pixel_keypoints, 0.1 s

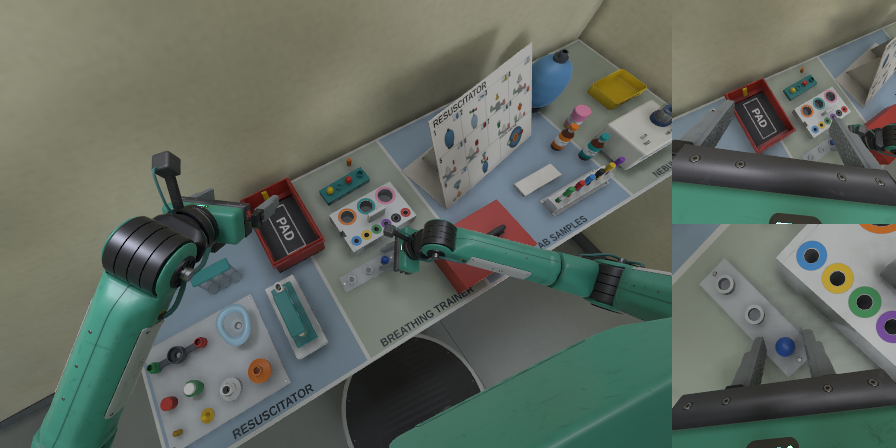R 138 98 900, -45 31 84, 11 -91 40, 43. L -164 -42 547, 21 -38 90, 98 11 -18, 110. Base. Camera 895, -5 -41 -91

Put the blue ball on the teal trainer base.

R575535500547560505548541495 L363501500440467500370456500 B500500500
